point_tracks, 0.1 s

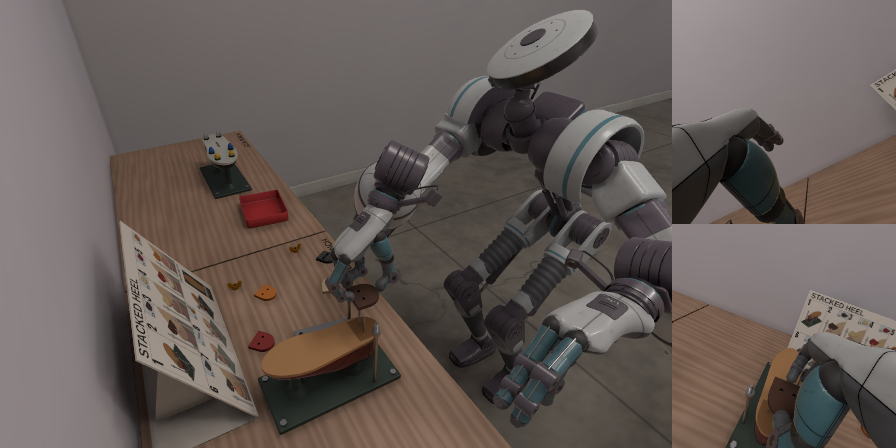R 55 135 801, 13 93 34, -90 26 -35, 29, tips 24 24 135, 24 92 136, 9 56 78. L 246 218 526, -47 87 13, 65 24 72, 119, tips 21 14 152, 30 -130 154, 6 -130 154. Base. Camera 761, -3 -83 -56
0: (356.8, 236.1, 0.759)
1: (375.1, 289.7, 0.809)
2: (352.5, 297.8, 0.792)
3: (0.024, 0.024, 0.135)
4: (0.024, 0.092, 0.136)
5: (0.009, 0.056, 0.078)
10: (583.5, 315.8, 0.510)
11: (546.2, 393.0, 0.576)
12: (511.7, 399.4, 0.476)
13: (0.021, 0.014, 0.152)
14: (0.030, -0.130, 0.154)
15: (0.006, -0.130, 0.154)
base: (0.000, 0.000, 0.000)

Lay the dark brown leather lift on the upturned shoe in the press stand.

0: (357.7, 247.8, 0.769)
1: (373.2, 301.7, 0.814)
2: (357.9, 307.5, 0.802)
3: (0.024, 0.033, 0.132)
4: (0.026, 0.083, 0.133)
10: (583.1, 315.6, 0.510)
11: (545.9, 392.8, 0.576)
12: (511.3, 399.2, 0.476)
13: (0.021, 0.013, 0.152)
